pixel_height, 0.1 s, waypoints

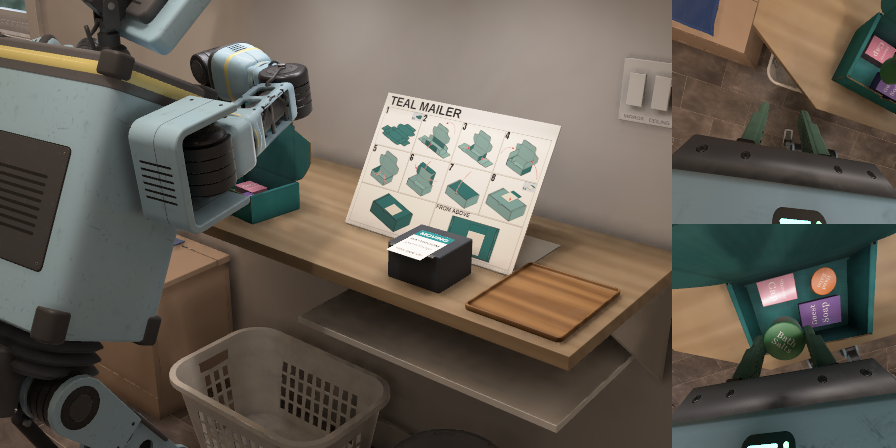R -260 615 1914, 9 99 8, 66 0 -75, 53. L -496 579 1930, 20 94 28, 82 0 -58, 41. Base. Camera 738, -1 38 92, 100 2 0

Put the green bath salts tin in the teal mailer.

R224151123501500500498 L123136159500500500500 B500500500
